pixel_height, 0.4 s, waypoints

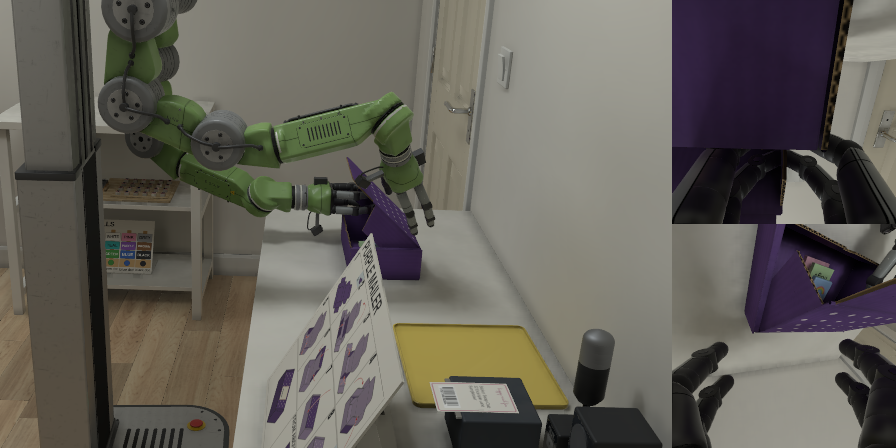R 176 518 1546, 27 82 51, -39 -39 83, 106, tips 19 -61 147, 18 61 147, -18 61 147, -18 -61 147. L 111 582 1765, 99 1 11, -11 3 99, 0, tips 18 5 145, 18 -6 146, -18 -7 145, -18 5 145. Base. Camera 689, 2 34 94, 100 -5 0

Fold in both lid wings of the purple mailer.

R418202145506469509501t500500500i500500500m500500500r500500500 L370198106500500500500t500469478i500543466m500542466r500459467 B500500500
